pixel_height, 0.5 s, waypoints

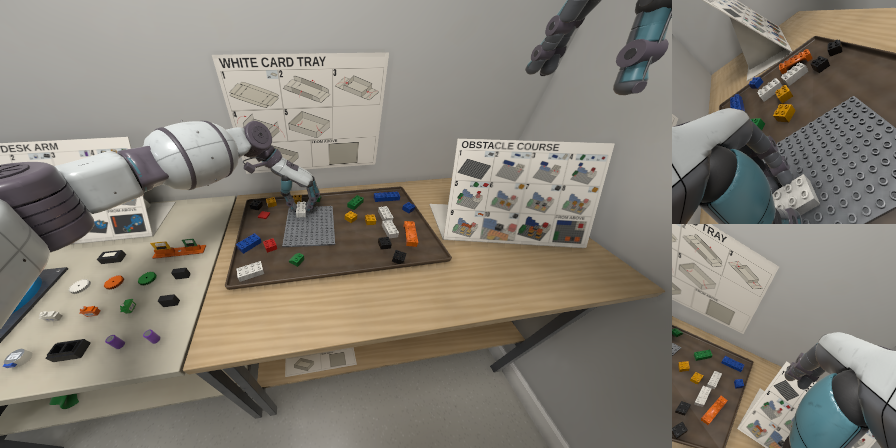R 310 38 346, 0 100 0, 3 0 100, 119, tips 21 -14 152, 30 130 154, 6 130 155. L -120 464 626, 0 100 -1, -100 0 -7, 26, tips 22 -34 153, 30 -79 154, 6 -80 154. Base. Head 2 41. Camera 506, 0 66 75, 100 0 0

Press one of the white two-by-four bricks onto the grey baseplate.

R578066468500500500500t500500500 L300205040500500500486t502475492i499516495m500508497 B500500500
